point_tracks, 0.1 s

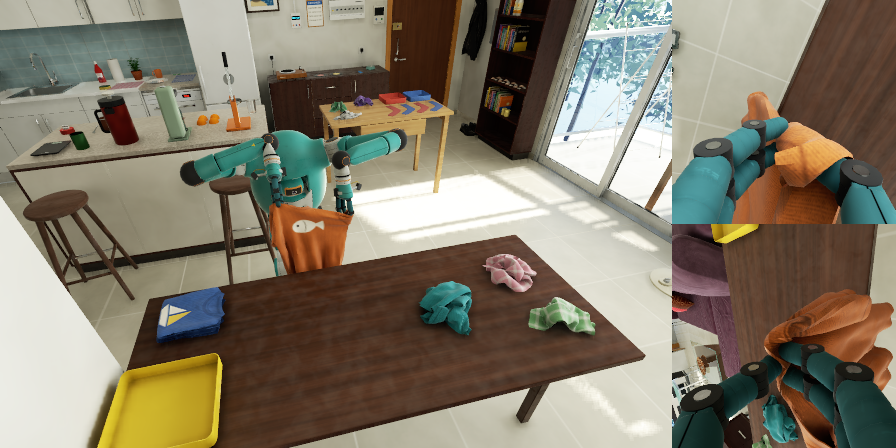R -210 -74 1248, 17 98 -14, -12 16 98, 0, tips 0 -9 146, 12 4 147, -12 5 147. L 41 -21 1367, 9 93 37, 52 27 -81, 0, tips 0 8 146, 12 -5 148, -12 -5 148. Base. Camera 959, -5 -82 -58
0: (272.6, 171.2, 1.265)
1: (277.0, 202.1, 1.238)
2: (277.3, 203.3, 1.258)
3: (0.000, -0.009, 0.146)
4: (0.012, 0.004, 0.147)
5: (-0.012, 0.005, 0.147)
10: (342.8, 188.7, 1.322)
11: (346.6, 218.3, 1.359)
12: (343.9, 217.0, 1.375)
13: (0.000, 0.008, 0.146)
14: (0.012, -0.005, 0.148)
15: (-0.012, -0.005, 0.148)
base: (0.000, 0.000, 0.000)

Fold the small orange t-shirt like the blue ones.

0: (273.1, 175.3, 1.276)
1: (277.3, 206.0, 1.248)
2: (277.6, 207.2, 1.268)
3: (0.000, 0.002, 0.140)
4: (0.012, -0.006, 0.142)
5: (-0.012, -0.005, 0.143)
10: (343.2, 193.1, 1.334)
11: (347.0, 222.4, 1.370)
12: (344.3, 221.0, 1.387)
13: (0.000, -0.006, 0.140)
14: (0.012, 0.006, 0.143)
15: (-0.012, 0.006, 0.143)
